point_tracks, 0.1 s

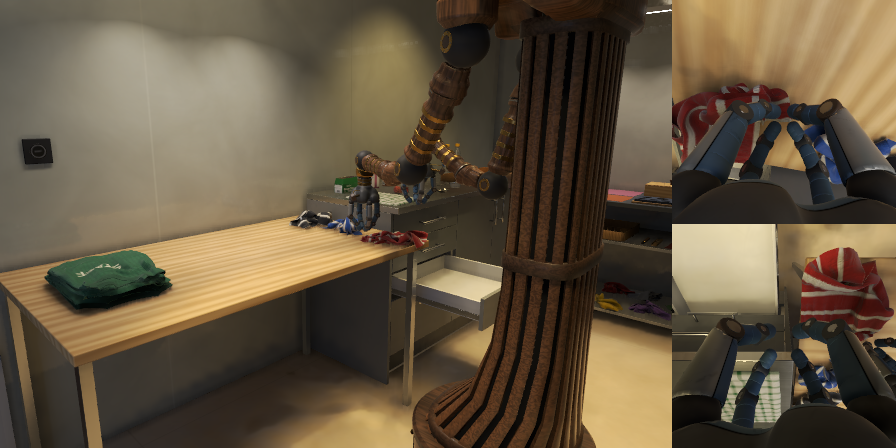R 360 -109 2105, -6 96 28, -100 -6 -3, 40, tips 0 -30 179, 30 0 179, 0 30 179, -30 0 179. L 119 11 2025, 0 98 22, -96 6 -29, 20, tips 0 20 178, 20 0 179, 0 -19 179, -20 0 178. Base. Camera 1319, 0 -98 -22
0: (419.2, 171.7, 2.071)
1: (422.8, 198.8, 2.106)
2: (409.4, 198.0, 2.104)
3: (0.000, -0.030, 0.179)
4: (0.030, 0.000, 0.179)
5: (0.000, 0.030, 0.179)
6: (-0.030, 0.000, 0.179)
10: (363.4, 197.9, 1.999)
11: (358.5, 226.0, 2.019)
12: (367.4, 225.4, 2.031)
13: (0.000, 0.020, 0.178)
14: (0.020, 0.000, 0.179)
15: (0.000, -0.019, 0.179)
16: (-0.020, 0.000, 0.178)
base: (0.000, 0.000, 0.000)

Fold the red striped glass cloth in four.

0: (419.1, 171.7, 2.071)
1: (422.8, 198.8, 2.106)
2: (409.4, 198.0, 2.104)
3: (0.000, -0.029, 0.178)
4: (0.029, 0.000, 0.178)
5: (0.000, 0.029, 0.178)
6: (-0.030, 0.000, 0.180)
10: (363.9, 196.7, 1.999)
11: (358.1, 224.7, 2.020)
12: (368.8, 224.1, 2.031)
13: (0.000, 0.025, 0.178)
14: (0.026, 0.000, 0.179)
15: (0.000, -0.025, 0.179)
16: (-0.026, 0.000, 0.178)
